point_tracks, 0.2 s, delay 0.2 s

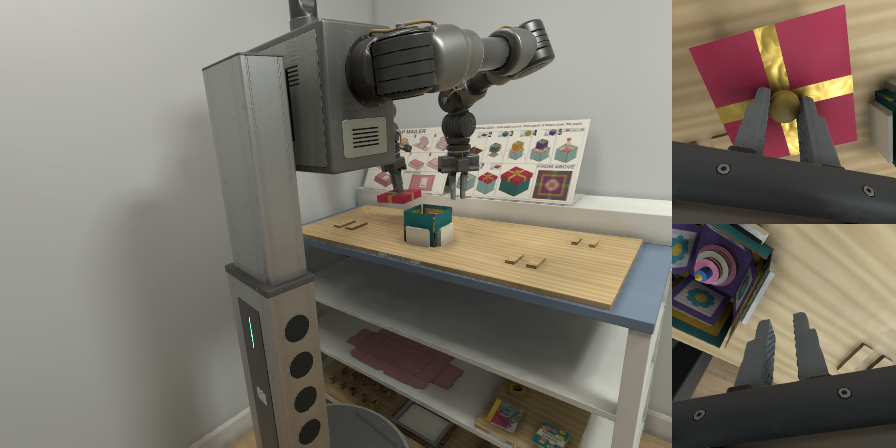R 374 -89 1135, 8 96 27, 100 -8 -1, 18. L 235 -134 1398, 25 92 30, 32 22 -92, 24. Base. Camera 416, -8 -96 -27
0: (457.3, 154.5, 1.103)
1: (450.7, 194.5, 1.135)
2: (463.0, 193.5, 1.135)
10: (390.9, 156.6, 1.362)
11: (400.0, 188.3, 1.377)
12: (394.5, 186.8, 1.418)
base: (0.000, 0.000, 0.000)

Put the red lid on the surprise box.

0: (477.4, 154.5, 1.075)
1: (470.1, 195.5, 1.107)
2: (482.8, 194.4, 1.107)
10: (403.6, 149.1, 1.232)
11: (413.3, 183.7, 1.253)
12: (408.8, 182.7, 1.282)
